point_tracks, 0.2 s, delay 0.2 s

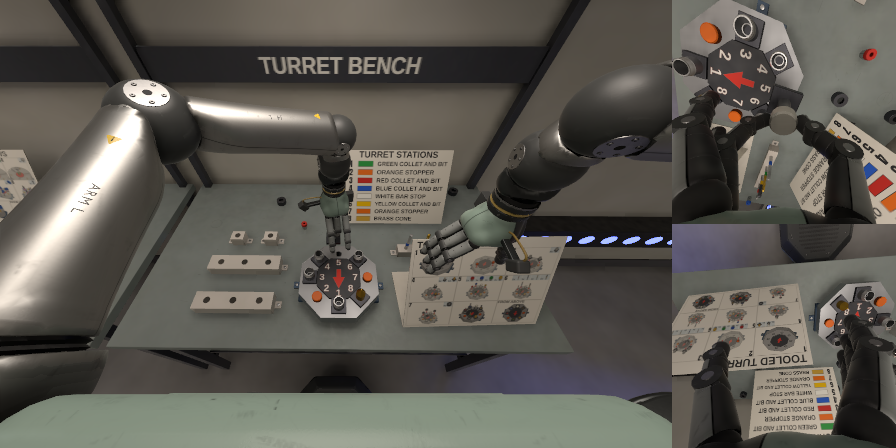R 264 70 459, 0 64 77, -100 0 0, 126, tips 0 -75 145, 23 74 147, 0 74 147, -23 74 147. L -7 8 688, -1 65 76, -25 -74 62, 24, tips 0 21 144, 23 -78 145, 0 -21 146, -23 -79 145. Base. Head 0 50. Camera 752, 0 -64 -77
0: (496.0, 218.9, 0.367)
1: (499.5, 257.3, 0.458)
2: (428.1, 257.3, 0.459)
3: (0.000, -0.075, 0.145)
4: (0.023, 0.074, 0.147)
5: (0.000, 0.074, 0.147)
6: (-0.023, 0.074, 0.147)
10: (332.8, 196.9, 0.597)
11: (331.0, 220.3, 0.702)
12: (334.5, 231.1, 0.675)
13: (0.000, 0.021, 0.144)
14: (0.023, -0.078, 0.145)
15: (0.000, -0.021, 0.146)
16: (-0.023, -0.079, 0.145)
base: (0.000, 0.000, 0.000)
head: (0.000, 0.872)

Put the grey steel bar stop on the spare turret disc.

0: (495.6, 218.9, 0.366)
1: (499.2, 257.2, 0.458)
2: (427.7, 257.3, 0.459)
10: (339.9, 207.6, 0.628)
11: (337.9, 230.1, 0.729)
12: (340.2, 237.1, 0.711)
13: (0.000, -0.010, 0.127)
15: (0.000, 0.025, 0.116)
head: (0.001, 0.871)
